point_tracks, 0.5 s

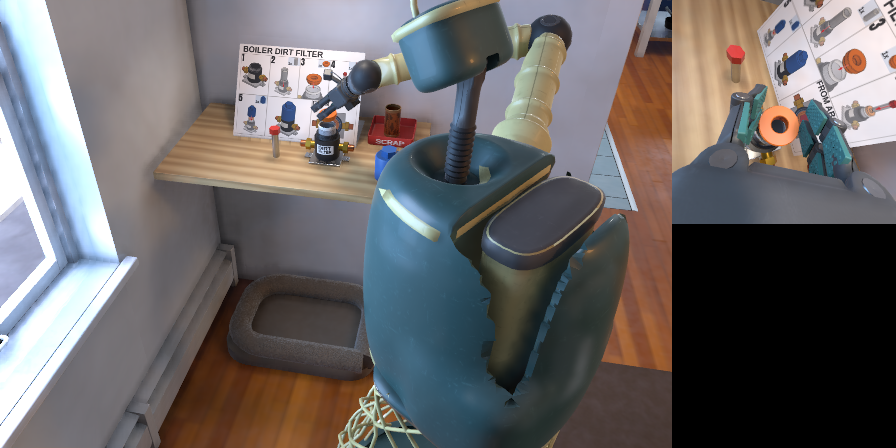R -30 -354 1804, -49 18 86, 64 -59 49, 53. Base. Camera 987, 0 -80 -60
0: (344.9, 90.7, 1.702)
1: (317.0, 111.4, 1.787)
2: (332.9, 99.3, 1.822)
base: (0.000, 0.000, 0.000)

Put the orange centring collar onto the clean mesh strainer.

0: (344.2, 97.2, 1.713)
1: (317.3, 116.4, 1.800)
2: (331.0, 106.0, 1.831)
